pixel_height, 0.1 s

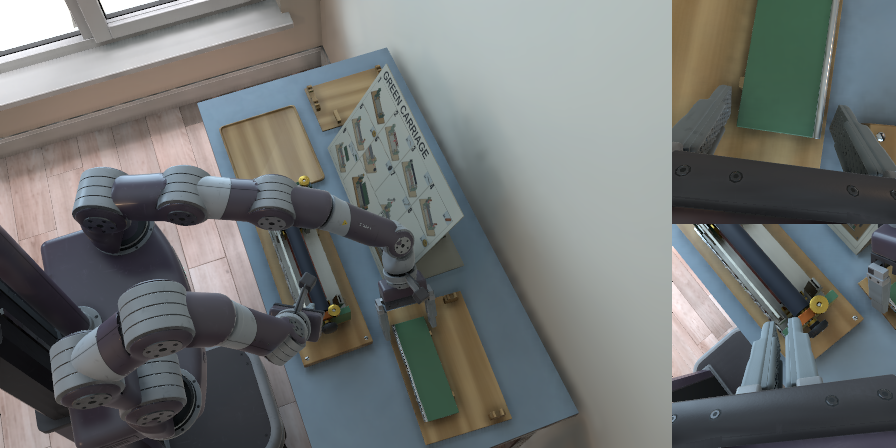R -91 1279 497, 11 82 56, 98 0 -19, 11. L 126 1447 523, 17 82 -54, -96 1 -28, 94. Base. Camera 1474, -2 88 47, 100 2 0

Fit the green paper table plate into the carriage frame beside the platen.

R304309195 L408325028500500500460 B500500500
